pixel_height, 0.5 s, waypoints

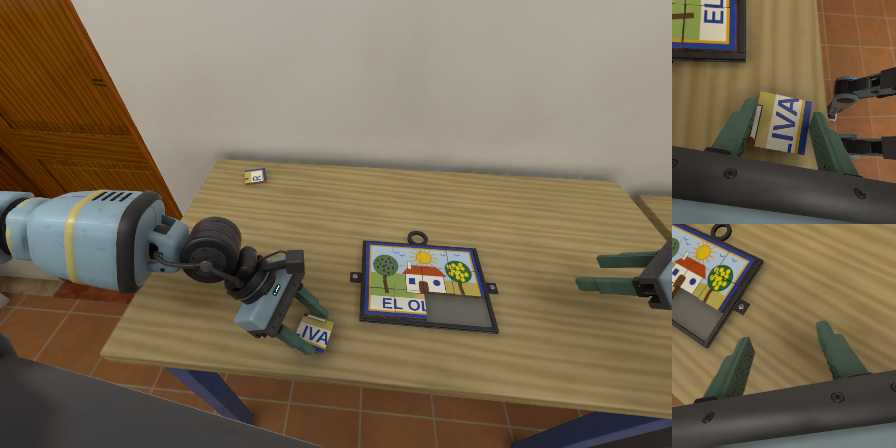R 421 413 279, -39 76 52, 81 1 59, 64. L -37 482 216, 61 77 -19, -31 1 -95, 54. Base. Head 14 47. Camera 520, 0 73 68, 100 0 0

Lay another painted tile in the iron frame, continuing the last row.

R597271107 L362308067501499500491 B500500500
